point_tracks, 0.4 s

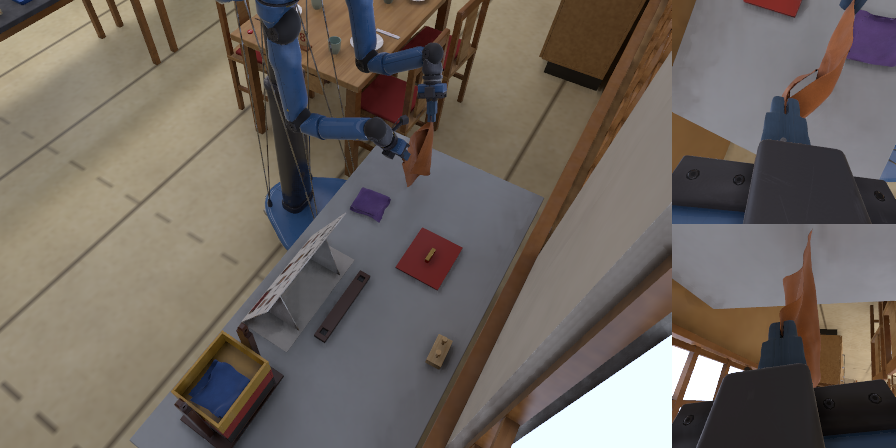R 250 -247 1740, 55 27 79, -69 -39 61, 2. L 350 -385 1764, 5 95 32, -90 -9 42, 2. Base. Camera 1531, 0 -58 -82
0: (389.1, 141.1, 1.645)
1: (406.8, 155.4, 1.733)
2: (402.1, 153.6, 1.747)
10: (431.3, 83.5, 1.726)
11: (427.8, 117.5, 1.769)
12: (433.9, 117.6, 1.760)
base: (0.000, 0.000, 0.000)

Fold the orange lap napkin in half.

0: (390.5, 133.7, 1.618)
1: (407.3, 152.5, 1.703)
2: (402.6, 151.1, 1.716)
10: (429.8, 83.8, 1.728)
11: (426.9, 118.0, 1.769)
12: (433.5, 117.6, 1.764)
